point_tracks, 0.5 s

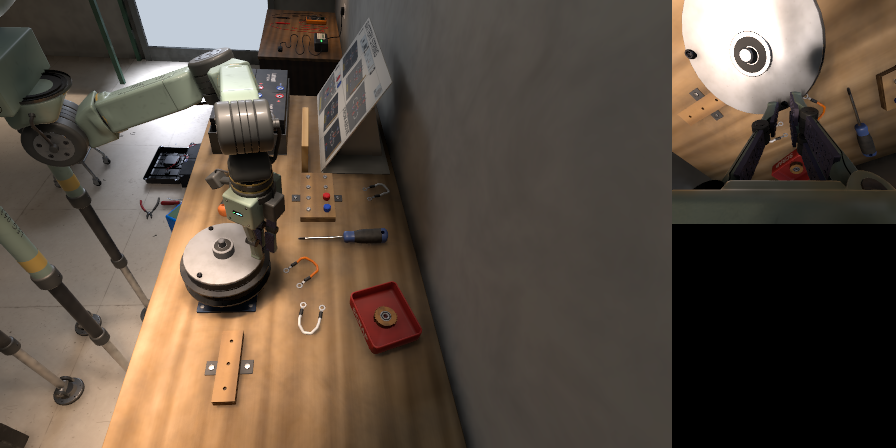R -136 40 659, -6 68 73, 44 -64 63, 14. Camera 636, 7 -68 -73
0: (253.3, 196.2, 0.572)
1: (254.4, 251.5, 0.648)
2: (265.2, 238.7, 0.670)

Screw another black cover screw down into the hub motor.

0: (253.7, 193.2, 0.577)
1: (265.6, 247.9, 0.656)
2: (255.0, 236.7, 0.672)
